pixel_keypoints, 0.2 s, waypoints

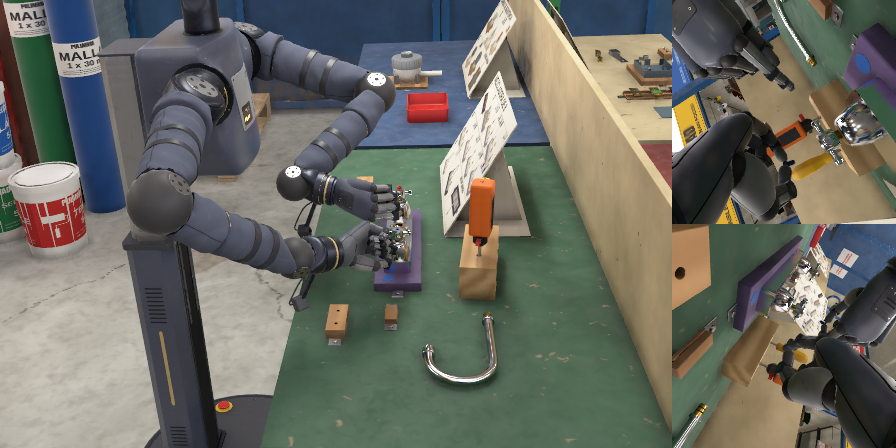R 123 69 1511, 98 22 1, 9 -44 89, 0, tips 33 78 94, 28 110 121, 5 40 64, -10 37 59, -22 37 55. L 132 -36 1632, 92 -4 38, -37 -39 84, 0, tips 17 -34 107, 19 -55 108, 6 -44 68, -10 -41 61, -21 -40 55. Base. Camera 838, -6 -90 -43

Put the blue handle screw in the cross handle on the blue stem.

R502533500t501501500i500501500m500500500r500500500l500501500 L510484503561475502565481503t500498499i500502499m500500501r500500500l500500500 B500500500
